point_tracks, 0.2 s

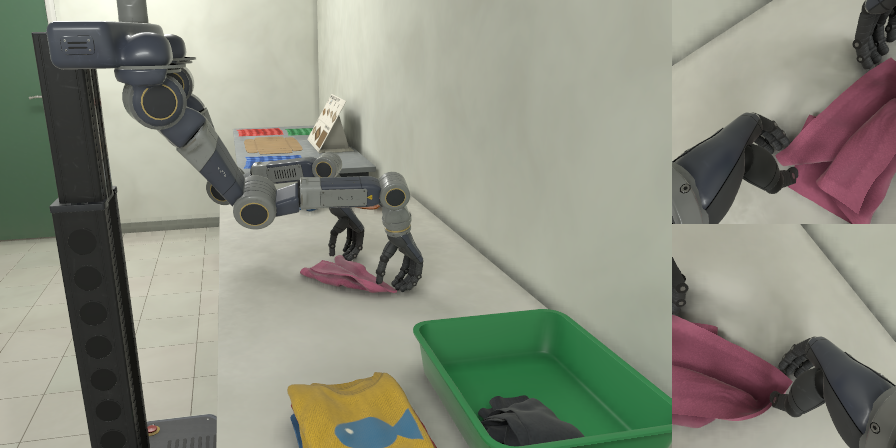R 125 135 1366, -40 90 19, 79 23 56, 36, tips 15 21 124, 21 72 125, 4 72 125, -12 73 122, -27 75 109. L 14 81 1533, -32 95 4, -86 -28 -42, 36, tips 15 -21 124, 21 -72 125, 4 -72 125, -12 -72 121, -28 -75 109. Base. Camera 1377, -1 -95 -31
0: (408.9, 234.5, 1.343)
1: (378.7, 277.5, 1.350)
2: (396.2, 281.7, 1.382)
3: (0.015, 0.021, 0.124)
4: (0.021, 0.072, 0.125)
5: (0.004, 0.072, 0.125)
6: (-0.012, 0.073, 0.122)
7: (-0.027, 0.075, 0.109)
10: (354.9, 210.7, 1.529)
11: (331.2, 250.6, 1.521)
12: (349.2, 255.9, 1.545)
13: (0.015, -0.021, 0.124)
14: (0.021, -0.072, 0.125)
15: (0.004, -0.072, 0.125)
16: (-0.012, -0.072, 0.121)
17: (-0.028, -0.075, 0.109)
base: (0.000, 0.000, 0.000)

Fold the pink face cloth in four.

0: (408.5, 234.7, 1.342)
1: (379.6, 278.1, 1.352)
2: (394.6, 281.7, 1.378)
3: (0.015, 0.027, 0.124)
4: (0.021, 0.069, 0.125)
5: (0.004, 0.068, 0.125)
6: (-0.012, 0.069, 0.122)
7: (-0.027, 0.072, 0.109)
10: (354.5, 211.1, 1.529)
11: (332.2, 251.3, 1.524)
12: (347.7, 255.9, 1.544)
13: (0.015, -0.026, 0.124)
14: (0.021, -0.068, 0.125)
15: (0.004, -0.067, 0.125)
16: (-0.012, -0.068, 0.121)
17: (-0.028, -0.070, 0.109)
